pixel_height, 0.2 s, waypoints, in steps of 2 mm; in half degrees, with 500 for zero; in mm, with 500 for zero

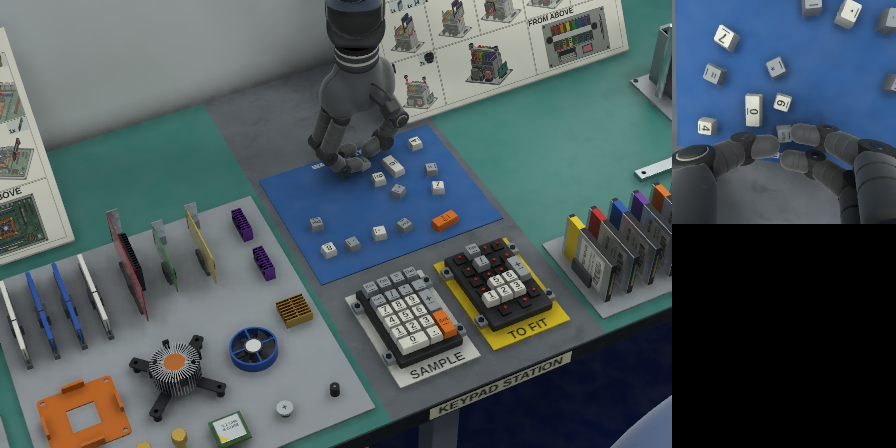R -4 1097 1202, 0 100 0, -85 0 -53, 5, tips 0 -16 159, 15 16 161, -15 7 159. Camera 1964, -2 72 70, 100 3 0

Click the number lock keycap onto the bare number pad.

R359151441500500500495t500504498i500495498m500499500
